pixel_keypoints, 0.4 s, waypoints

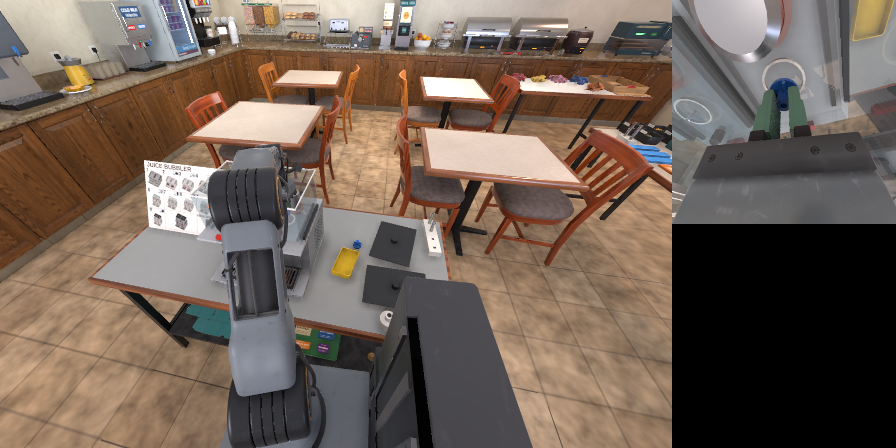R -175 -58 815, 4 66 75, 93 25 -27, 14. Base. Head -83 43. Camera 1529, 0 -73 -68

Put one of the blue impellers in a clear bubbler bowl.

R439431503445473502449475506 B500500500
